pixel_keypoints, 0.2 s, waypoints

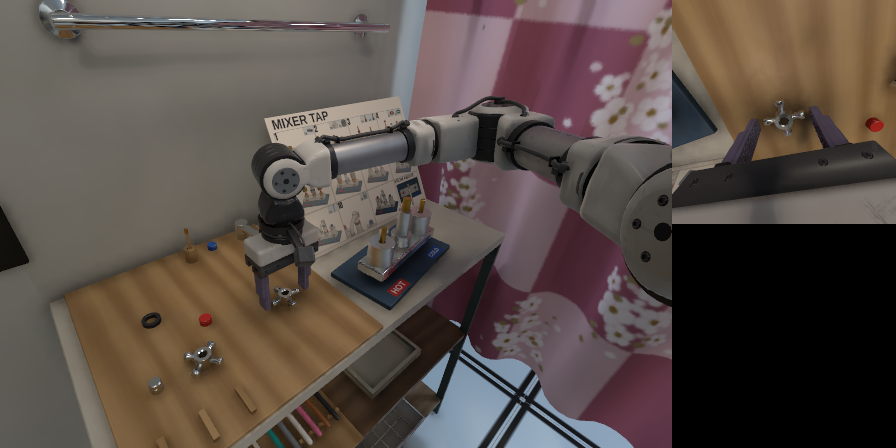R -89 116 594, -4 85 52, -74 33 -59, 69. Base. Camera 451, 5 -85 -53

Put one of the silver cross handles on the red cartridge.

R445518508469587507426621507
